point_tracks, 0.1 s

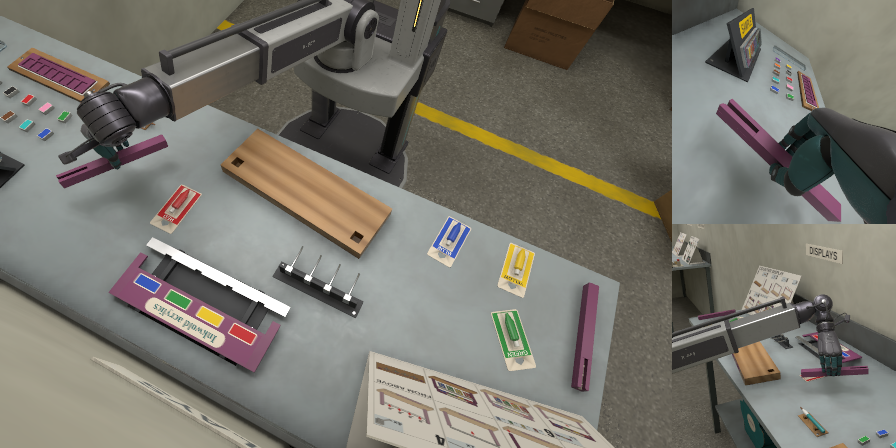R -492 -143 869, -10 50 86, -68 -66 31, 17, tips 16 31 122, 21 64 123, 4 62 123, -12 60 119, -28 59 108. Base. Camera 820, 5 -46 -89
0: (86.7, 118.2, 0.766)
1: (115.2, 163.2, 0.863)
2: (106.7, 153.0, 0.875)
3: (0.016, 0.031, 0.122)
4: (0.021, 0.064, 0.123)
5: (0.004, 0.062, 0.123)
6: (-0.012, 0.060, 0.119)
7: (-0.028, 0.059, 0.108)
base: (0.000, 0.000, 0.000)

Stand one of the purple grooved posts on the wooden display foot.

0: (80.6, 109.6, 0.746)
1: (108.7, 154.6, 0.846)
2: (103.6, 148.4, 0.853)
3: (0.016, 0.051, 0.114)
4: (0.020, 0.053, 0.120)
5: (0.004, 0.055, 0.120)
6: (-0.013, 0.057, 0.119)
